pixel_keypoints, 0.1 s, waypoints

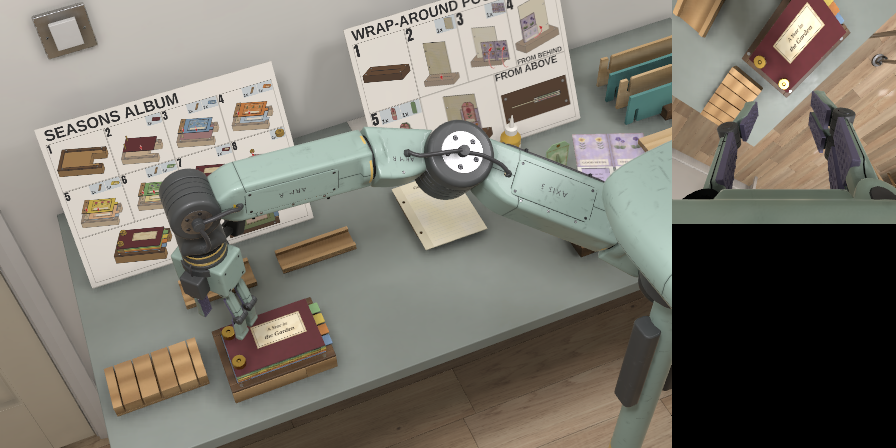R -165 133 1413, 9 65 76, 88 30 -36, 60. Base. Camera 1337, -9 -65 -76

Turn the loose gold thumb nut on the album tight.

done
